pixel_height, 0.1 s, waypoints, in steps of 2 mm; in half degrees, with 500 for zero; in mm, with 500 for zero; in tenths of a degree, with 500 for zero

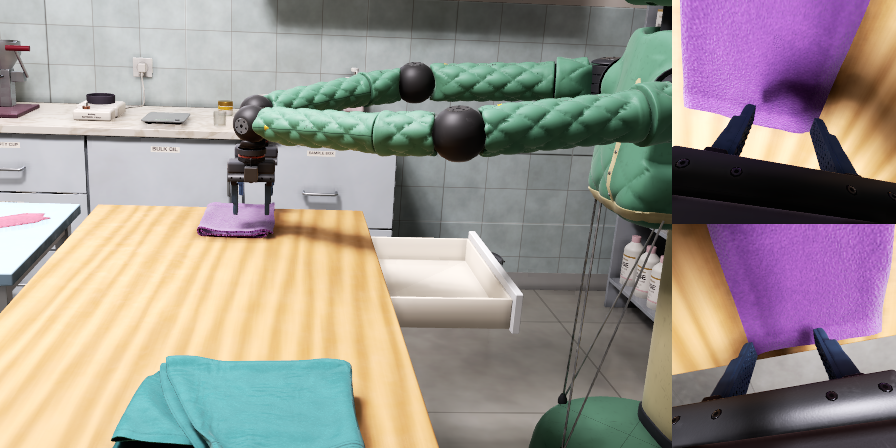R -192 513 2041, 0 100 0, -100 0 -7, 66. L -185 512 1847, 1 100 0, 100 -1 7, 64. Base. Camera 1375, 1 28 96, 100 -4 0

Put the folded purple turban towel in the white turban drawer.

R254197421501501500500 L249217421500501500500 B499500500
